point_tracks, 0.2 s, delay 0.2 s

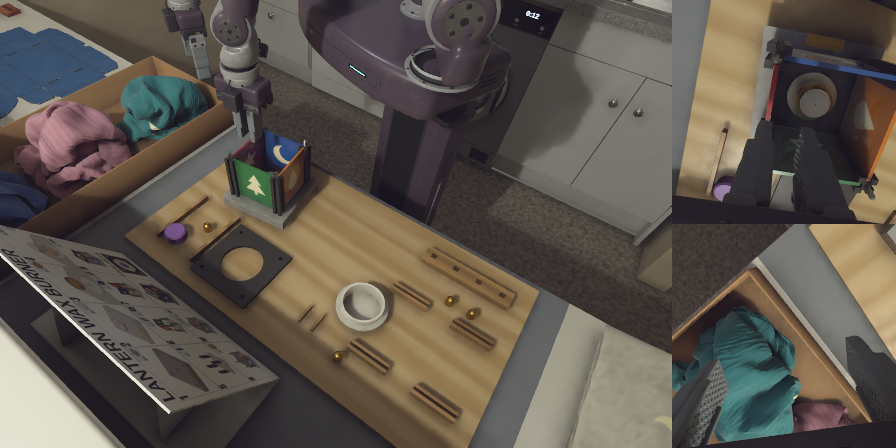R -311 -366 924, -5 62 78, 45 71 -54, 94. L -175 -188 839, -5 62 78, 89 39 -26, 20. Base. Camera 720, 6 -63 -78
0: (184.1, 4.3, 0.831)
1: (190.1, 47.5, 0.955)
2: (203.5, 72.9, 0.894)
10: (241.2, 77.7, 0.746)
11: (257.1, 134.0, 0.834)
12: (240.8, 127.5, 0.844)
base: (0.000, 0.000, 0.000)

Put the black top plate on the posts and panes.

0: (170.0, 31.4, 0.756)
1: (190.6, 73.9, 0.885)
2: (178.3, 105.6, 0.813)
10: (281.0, 106.0, 0.712)
11: (296.9, 157.4, 0.807)
12: (279.4, 150.6, 0.817)
